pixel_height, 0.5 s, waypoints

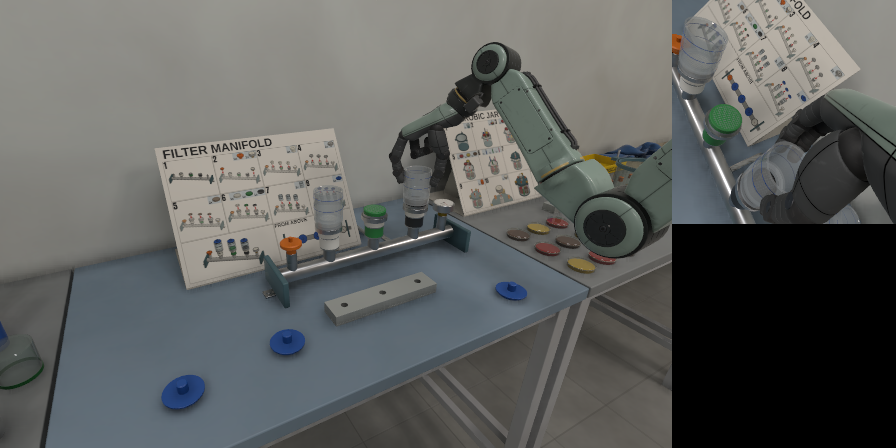R 179 278 817, 0 100 0, -87 0 50, 51, tips 19 21 148, 31 91 150, 8 90 150, -14 51 68. Camera 473, 0 43 90, 100 0 0

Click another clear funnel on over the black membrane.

R416181183500500500486t502526495i499486498m500489497r500500500
